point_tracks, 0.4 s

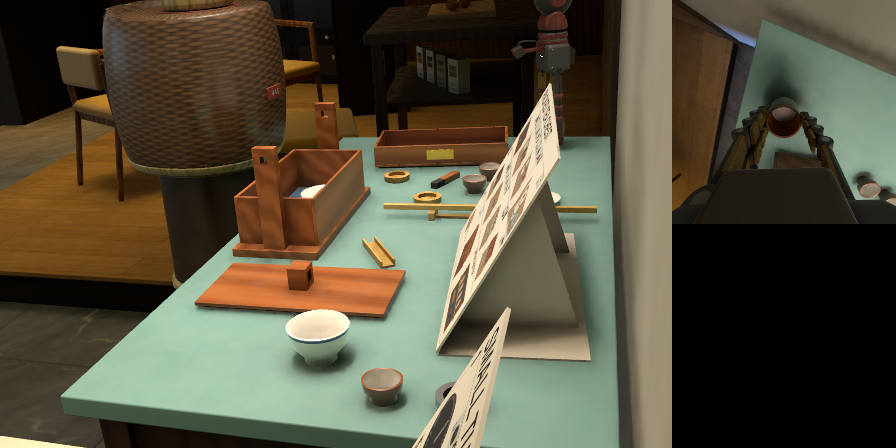R 508 -246 1841, 9 93 36, 9 35 -93, 52. Base. Camera 1313, -9 -93 -35
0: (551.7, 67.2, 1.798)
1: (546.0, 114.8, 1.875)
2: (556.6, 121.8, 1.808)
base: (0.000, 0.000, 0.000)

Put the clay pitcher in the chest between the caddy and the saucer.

0: (547.5, 44.1, 1.772)
1: (542.8, 93.7, 1.845)
2: (551.8, 99.4, 1.785)
